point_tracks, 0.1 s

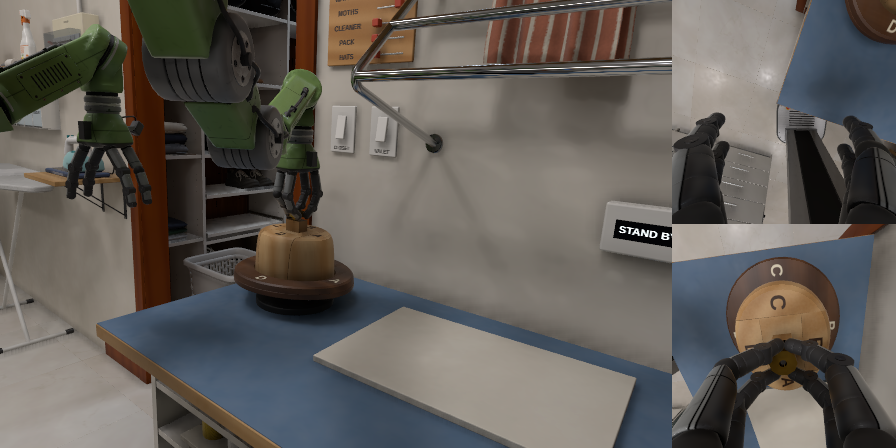R -85 -26 1043, -4 98 21, 71 -12 69, 0, tips 19 -7 145, 18 8 145, -18 11 146, -18 -11 146. L -424 -54 890, -4 98 21, 92 12 -37, 126, tips 18 74 147, 18 -74 147, -18 -74 147, -18 74 147. Base. Camera 403, 4 -98 -21
0: (297.5, 155.7, 1.018)
1: (292.5, 211.4, 1.037)
2: (299.6, 210.5, 1.050)
3: (0.019, -0.007, 0.145)
4: (0.018, 0.008, 0.145)
5: (-0.018, 0.011, 0.146)
6: (-0.018, -0.011, 0.146)
10: (103.4, 128.3, 0.864)
11: (137.8, 197.7, 0.863)
12: (79.2, 190.3, 0.917)
13: (0.018, 0.074, 0.147)
14: (0.018, -0.074, 0.147)
15: (-0.018, -0.074, 0.147)
16: (-0.018, 0.074, 0.147)
base: (0.000, 0.000, 0.000)

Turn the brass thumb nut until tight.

0: (297.2, 155.2, 1.018)
1: (292.0, 211.9, 1.025)
2: (299.5, 209.1, 1.061)
3: (0.018, -0.019, 0.147)
4: (0.018, 0.019, 0.146)
5: (-0.018, 0.019, 0.147)
6: (-0.018, -0.018, 0.147)
10: (103.4, 128.3, 0.864)
11: (137.7, 197.7, 0.863)
12: (79.2, 190.3, 0.917)
